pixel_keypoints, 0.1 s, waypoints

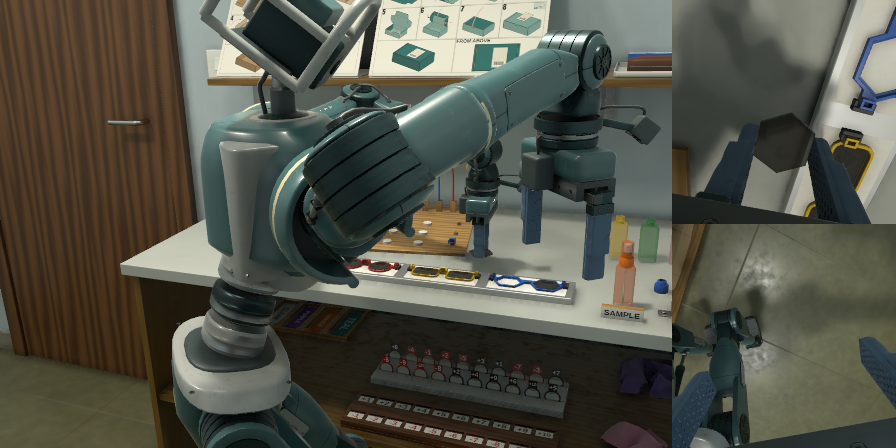R 254 29 767, 5 95 31, 27 29 -92, 110. L 307 51 1434, 5 95 31, -37 31 -88, 39. Base. Camera 1365, -5 -95 -31

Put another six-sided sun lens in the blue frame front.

R728381500 L669475448666566451669552449 B500500500
